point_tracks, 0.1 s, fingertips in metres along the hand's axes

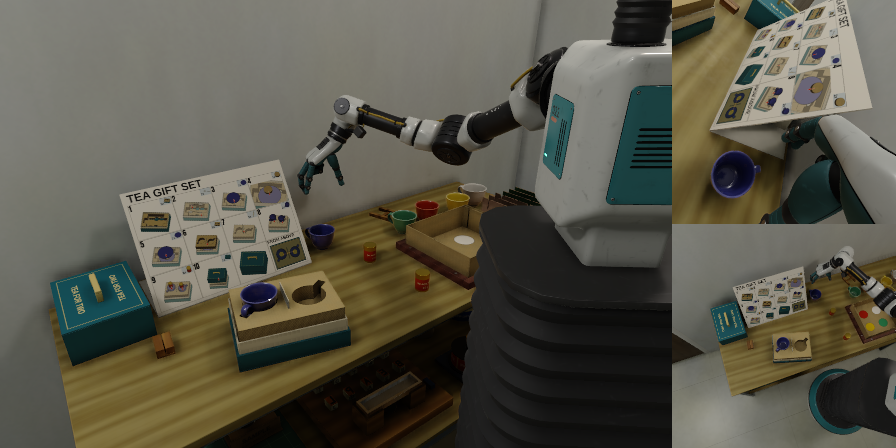R -37 -112 1347, 6 87 49, -93 22 -28, 95, tips 15 -8 124, 23 102 126, 6 102 125, -10 40 66, -21 39 60. Base. Camera 673, -3 -90 -43
0: (319.1, 144.9, 1.289)
1: (340.9, 180.4, 1.363)
2: (303.5, 188.4, 1.331)
3 thumb: (0.015, -0.008, 0.124)
4 index: (0.023, 0.102, 0.126)
5 middle: (0.006, 0.102, 0.125)
6 ring: (-0.010, 0.040, 0.066)
7 little: (-0.021, 0.039, 0.060)
base: (0.000, 0.000, 0.000)

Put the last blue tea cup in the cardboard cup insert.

0: (318.4, 162.2, 1.306)
1: (340.3, 198.0, 1.372)
2: (302.1, 204.1, 1.349)
3 thumb: (0.015, -0.007, 0.124)
4 index: (0.024, 0.102, 0.125)
base: (0.000, 0.000, -0.001)
